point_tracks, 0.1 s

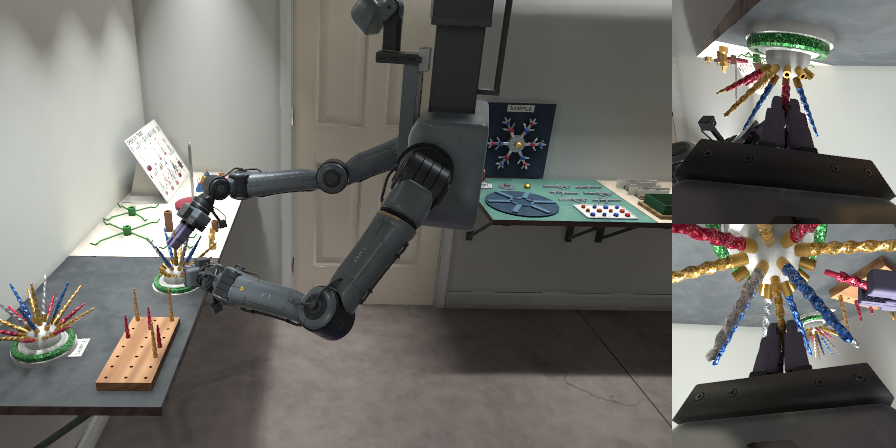R -477 58 1607, -57 80 -17, 65 32 -69, 10. L -409 130 1544, -56 -7 82, -82 12 -55, 8. Base. Camera 1594, 3 -92 -39
0: (197.7, 209.9, 1.627)
1: (170.4, 240.9, 1.617)
2: (174.9, 244.3, 1.597)
10: (205.8, 275.4, 1.445)
11: (185.2, 269.8, 1.536)
12: (194.8, 268.1, 1.552)
base: (0.000, 0.000, 0.000)

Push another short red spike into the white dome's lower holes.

0: (198.1, 211.0, 1.627)
1: (171.8, 242.8, 1.613)
2: (174.9, 245.0, 1.599)
10: (206.1, 275.8, 1.445)
11: (186.9, 270.1, 1.538)
12: (193.7, 268.9, 1.549)
